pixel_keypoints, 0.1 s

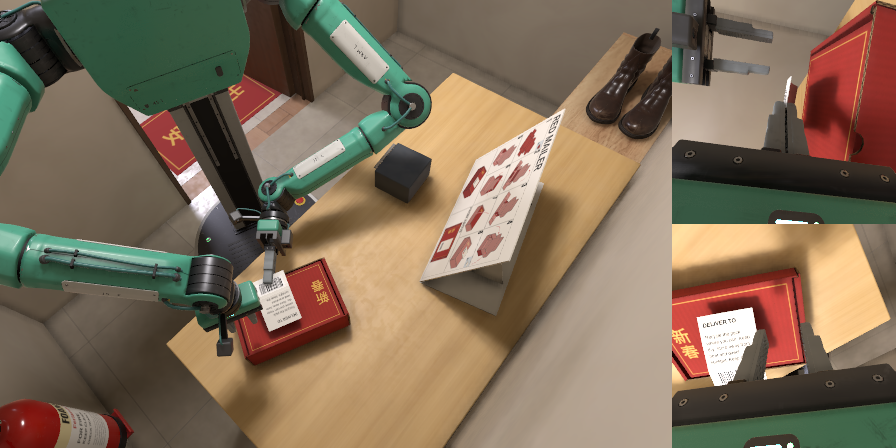R -192 200 865, 7 51 86, -92 36 -14, 36. L -149 122 938, -3 92 -40, 7 40 91, 0. Base. Camera 994, -8 -50 -86

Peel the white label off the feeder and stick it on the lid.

R389614500 L437506500433581497431579504 B500500500
